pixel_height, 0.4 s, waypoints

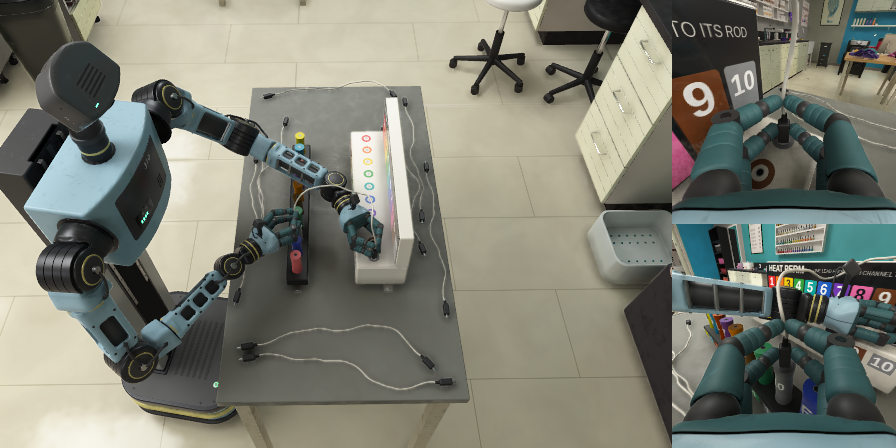R -117 1159 845, 69 3 72, 72 -3 -69, 0, tips 19 -7 129, 19 8 129, -19 14 131, -19 -12 131. L 97 1176 760, 48 7 -88, -88 -2 -48, 0, tips 19 7 129, 19 -9 129, -19 -12 131, -19 12 131. Base. Camera 1306, 0 82 58, 100 0 0

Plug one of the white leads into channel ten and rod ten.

R292217143499500502500t500496500i500500500m500495498r500503497 L372247127501500501500t500506500i500498499m500503496r500497496 B500500500
